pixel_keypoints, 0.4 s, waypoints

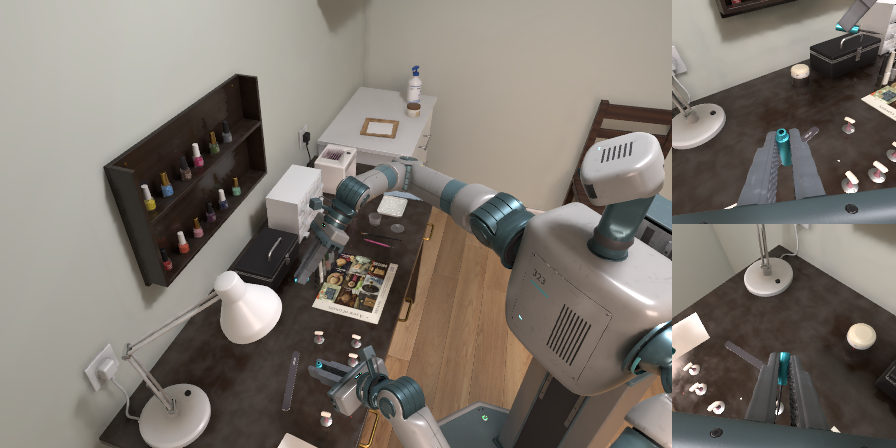R -91 138 1218, -52 84 17, -37 -40 84, 12. L -42 333 1075, -64 1 77, 69 -45 57, 15. Camera 1094, 0 -79 -62

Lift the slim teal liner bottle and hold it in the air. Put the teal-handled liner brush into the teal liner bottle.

R487551432462617391456611384 L509736436481706444472717448
